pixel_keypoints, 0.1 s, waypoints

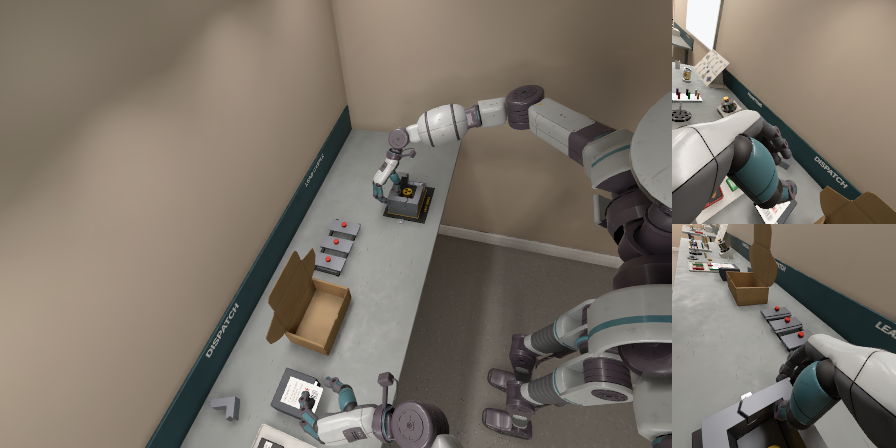R 237 -113 1483, 36 76 54, -90 44 -2, 25, tips 22 36 153, 34 81 154, 9 82 154. L -38 384 789, -40 -13 91, 78 -56 27, 36, tips 22 -30 153, 34 -86 154, 9 -86 154. Base. Camera 1204, -17 -61 -77

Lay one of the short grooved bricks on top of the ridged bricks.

R546423498557456498550461498t505531489i497484494m500484493 L505802498491739498474761500t500500500i500499500m500500500 B500500500
